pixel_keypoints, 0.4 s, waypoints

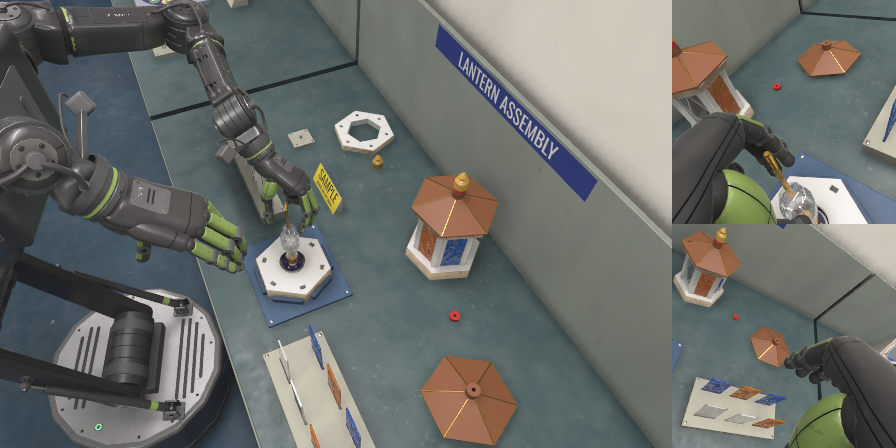R -183 33 641, 0 60 80, 100 -8 6, 96, tips 15 -12 123, 21 106 124, 4 106 125, -13 107 122, -28 104 102. L -95 -3 993, -7 85 53, -98 -15 11, 43, tips 15 -18 125, 23 -77 126, 6 -76 125, -10 -40 66, -22 -39 60. Base. Camera 1731, 0 -61 -80

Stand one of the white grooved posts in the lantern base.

R329444500308543500401532500 L452413500429492502473502499t500530498i493471498m500533454r500500500l500500500 B500500500
